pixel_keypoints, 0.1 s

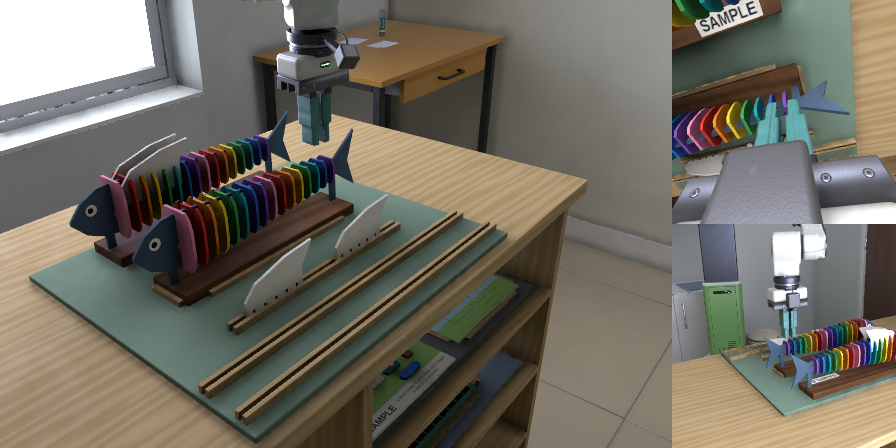R -30 -133 934, 2 88 48, 72 -34 60, 10. Camera 1259, -2 -88 -48

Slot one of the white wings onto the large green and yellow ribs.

R476243497467369496490361498
